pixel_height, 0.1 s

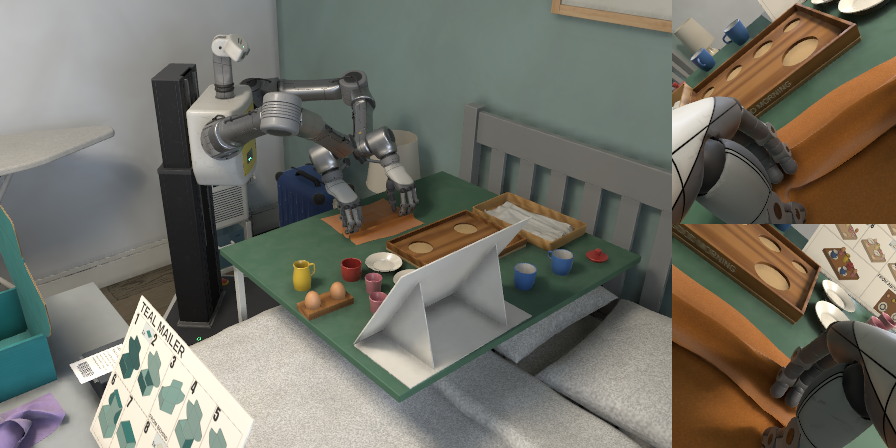R 31 956 1799, 1 100 -1, 59 -1 -81, 28, tips 15 29 134, 25 72 136, 7 73 135, -11 73 131. L 191 957 1905, 1 100 -1, -60 1 80, 27, tips 15 -29 135, 25 -72 135, 6 -72 135, -12 -73 132. Base. Camera 978, -1 47 88, 100 1 0

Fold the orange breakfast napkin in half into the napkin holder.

R349225020499500500501t500500500i500500500m500500501r500500500 L397209020499501499504t500501500i500499500m500499500r500499500 B500500500
